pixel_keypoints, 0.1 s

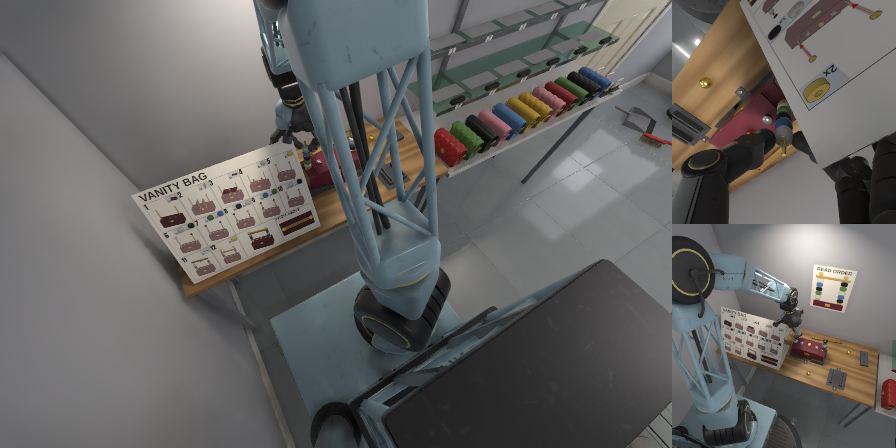R -94 -241 840, 4 35 93, -96 -24 14, 17, tips 0 -21 175, 30 95 177, 0 19 178, -30 95 176. Camera 799, 0 -51 -86

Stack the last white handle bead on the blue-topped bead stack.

R462339499472381500465379498t500499500i500500500m500501500r500501500
